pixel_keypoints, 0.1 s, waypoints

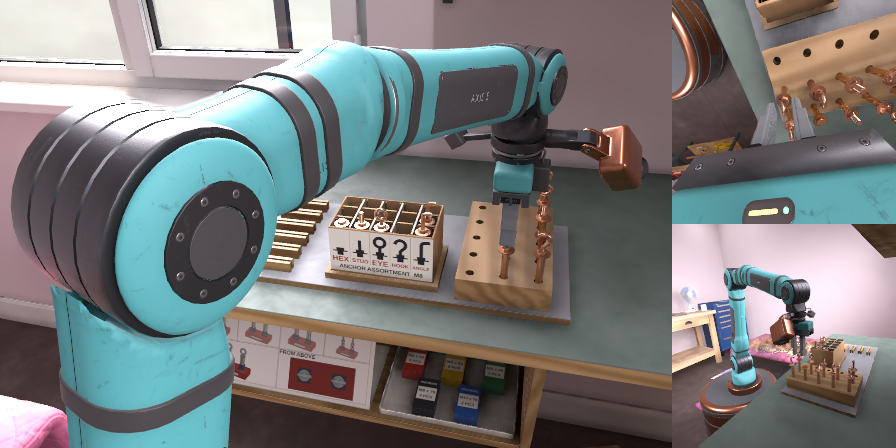R 247 11 865, 6 85 53, 30 -52 80, 22. Base. Camera 613, -6 -85 -53

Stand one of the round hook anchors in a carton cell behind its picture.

R677404504669528504671504504 B500500500
